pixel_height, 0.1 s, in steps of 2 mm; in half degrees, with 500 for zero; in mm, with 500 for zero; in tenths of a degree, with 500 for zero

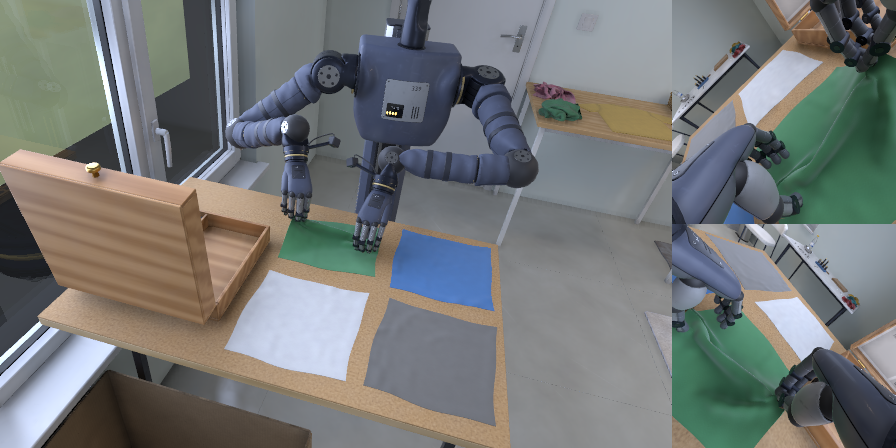R -26 679 984, 0 100 -3, 16 -3 -99, 0, tips 14 50 120, 19 56 126, 3 57 125, -13 50 122, -28 52 109. L 139 725 951, -1 100 -2, 38 2 92, 46, tips 15 -16 124, 21 -77 125, 4 -77 126, -13 -78 122, -27 -80 110. Base. Camera 1569, 5 58 81, 100 -9 0

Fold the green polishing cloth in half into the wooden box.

Rt504517491i501483493m501493497r500500500l500501500 L362240421500500500501t500500500i500500500m500500500r500500500l500500500 B500500500
